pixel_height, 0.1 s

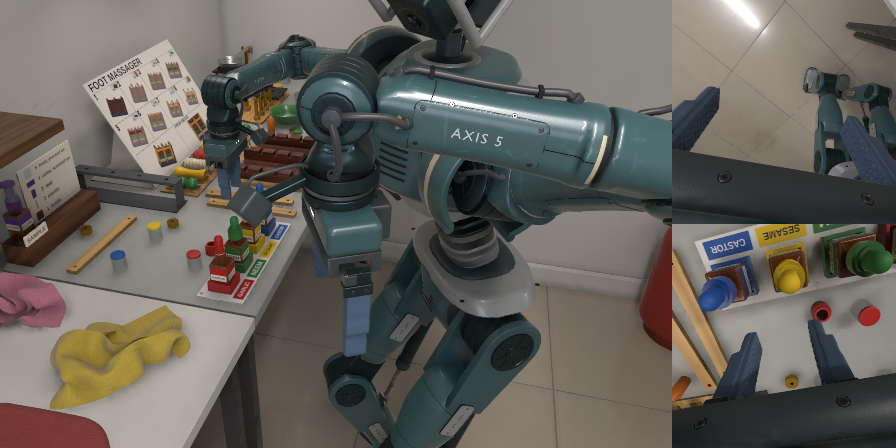R -217 611 1109, 1 100 0, -24 0 -97, 43. L 5 380 458, 0 100 0, -25 0 97, 110. Base. Camera 753, 0 53 85, 100 -1 0

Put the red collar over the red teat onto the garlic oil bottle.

R215204113501447501500 L337300373 B500500500
